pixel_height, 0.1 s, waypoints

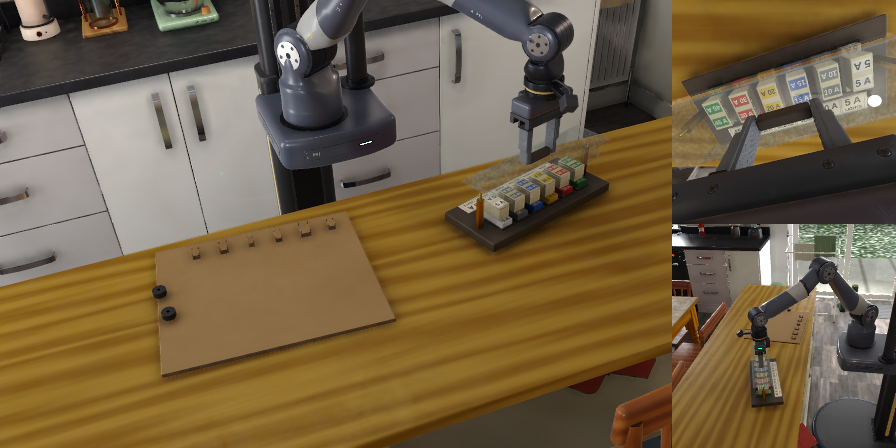R 318 691 1148, 0 100 -1, -84 0 -55, 55. Base. Camera 823, -5 58 81, 100 9 0

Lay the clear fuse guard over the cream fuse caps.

R535155122500500500490 B501500500
